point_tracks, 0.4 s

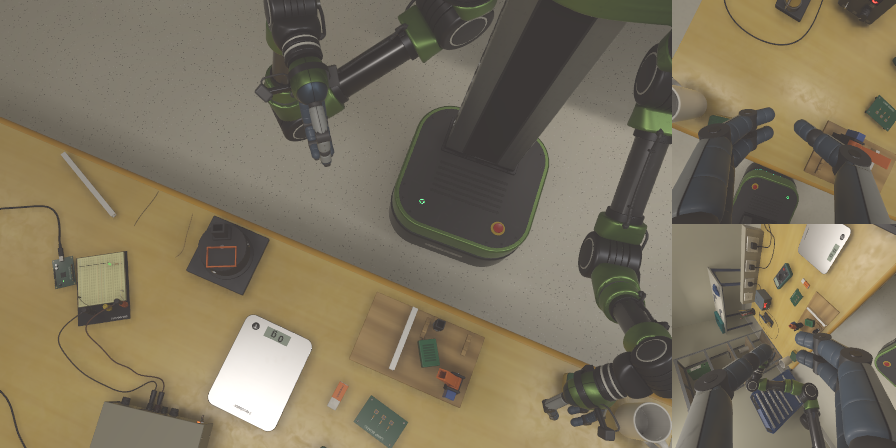R -20 -117 947, 19 89 41, -15 -39 91, 25, tips 0 -22 145, 12 21 147, -12 21 147. L 435 362 1103, -8 61 79, -100 -5 -6, 21, tips 0 20 145, 12 -18 147, -12 -18 147. Base. Camera 2130, 0 -28 -96
0: (307.4, 78.2, 0.898)
1: (324.5, 155.3, 0.927)
2: (320.9, 147.7, 0.968)
3: (0.000, -0.022, 0.145)
4: (0.012, 0.021, 0.147)
5: (-0.012, 0.021, 0.147)
10: (591.6, 389.2, 1.009)
11: (553.9, 413.3, 1.102)
12: (574.9, 414.1, 1.104)
13: (0.000, 0.020, 0.145)
14: (0.012, -0.018, 0.147)
15: (-0.012, -0.018, 0.147)
base: (0.000, 0.000, 0.000)

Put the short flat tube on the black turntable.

0: (306.8, 78.2, 0.898)
1: (323.9, 155.4, 0.927)
2: (320.3, 147.6, 0.968)
10: (591.1, 389.1, 1.009)
11: (553.2, 413.3, 1.102)
12: (574.7, 414.0, 1.104)
13: (0.000, 0.020, 0.146)
14: (0.012, -0.019, 0.147)
15: (-0.012, -0.019, 0.147)
base: (0.033, -0.072, 0.000)
